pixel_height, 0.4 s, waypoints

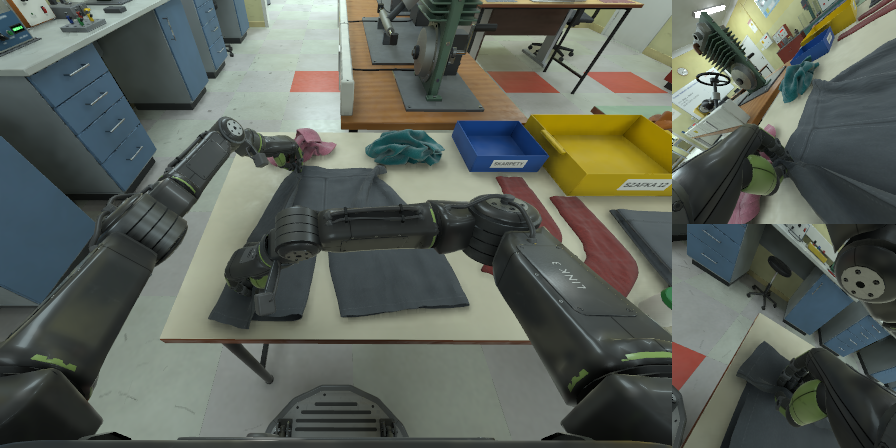R -162 496 237, -1 100 -1, -98 -1 18, 9, tips 16 41 120, 21 62 124, 4 69 124, -12 67 122, -27 69 110. L -121 489 614, 19 97 16, -74 25 -62, 0, tips 10 -50 119, 22 -57 125, 4 -62 127, -12 -51 122, -27 -53 109. Base. Head 0 50. Camera 518, 0 77 64, 100 0 0

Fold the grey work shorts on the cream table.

R255290022500500500491t500504499i500495500m500496499r500495500l500495500 L293169029500500500500t510473483i498522489m501517492r500501499l500500500 E499500
